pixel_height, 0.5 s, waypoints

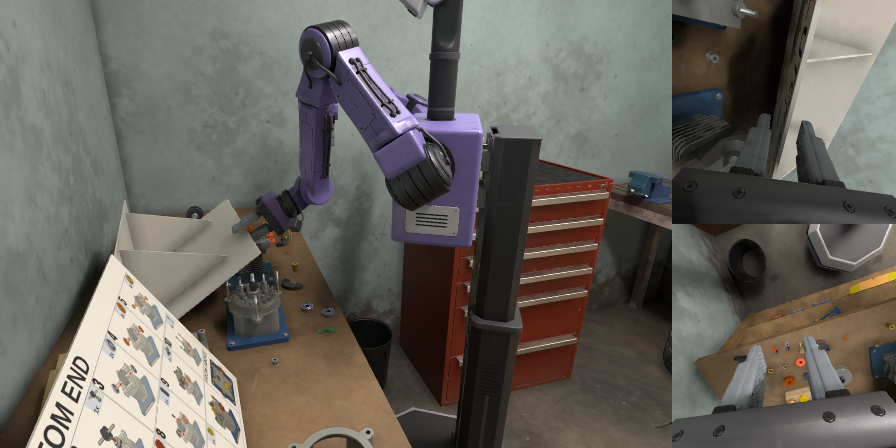R -25 216 1395, 0 100 0, 12 0 -99, 42. L -236 370 952, -85 50 -14, -47 -86 -20, 30. Base. Camera 534, 0 34 94, 100 1 0

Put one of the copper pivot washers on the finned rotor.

R328140318 L240234162500500500500 B500500500
